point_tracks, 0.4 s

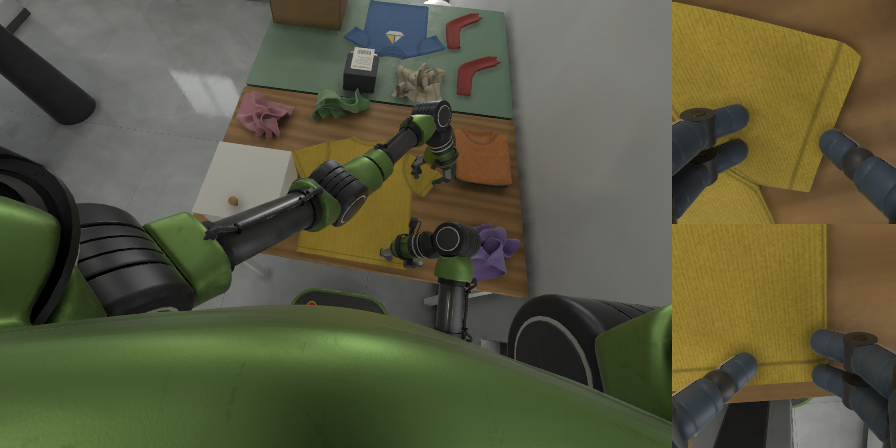R 181 103 762, 0 35 94, 99 16 -6, 32, tips 0 -25 146, 12 24 147, -12 24 147. L 294 -151 853, -1 36 93, 84 51 -19, 42, tips 0 30 145, 12 -29 147, -12 -29 147. Base. Camera 771, 0 -36 -93
0: (408.5, 247.4, 0.650)
1: (388.8, 257.0, 0.763)
2: (406.6, 259.9, 0.760)
3: (0.000, -0.025, 0.146)
4: (0.012, 0.024, 0.147)
5: (-0.012, 0.024, 0.147)
10: (440.0, 154.0, 0.741)
11: (434.6, 180.9, 0.847)
12: (417.3, 171.8, 0.859)
13: (0.000, 0.030, 0.145)
14: (0.012, -0.029, 0.147)
15: (-0.012, -0.029, 0.147)
base: (0.000, 0.000, 0.000)

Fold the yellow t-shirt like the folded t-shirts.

0: (408.4, 247.8, 0.651)
1: (388.7, 257.3, 0.764)
2: (406.5, 260.2, 0.761)
10: (439.0, 155.6, 0.748)
11: (433.9, 182.2, 0.854)
12: (416.7, 173.1, 0.866)
14: (0.012, -0.029, 0.146)
15: (-0.012, -0.029, 0.146)
